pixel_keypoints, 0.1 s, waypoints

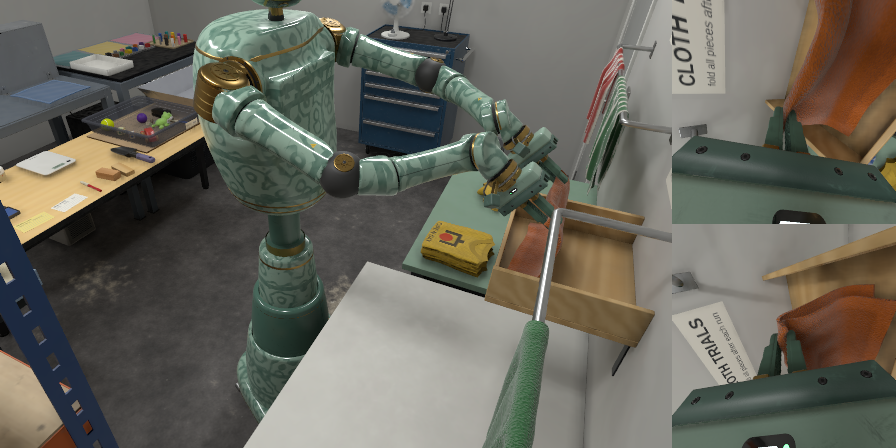R 446 -6 963, 73 68 3, -52 53 67, 9. L 528 -104 1102, 73 68 4, -52 52 67, 5. Base. Camera 1831, 1 -81 -58

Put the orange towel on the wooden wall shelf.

R676441502722496505712505501 L688387503721442501727436505 B500500500
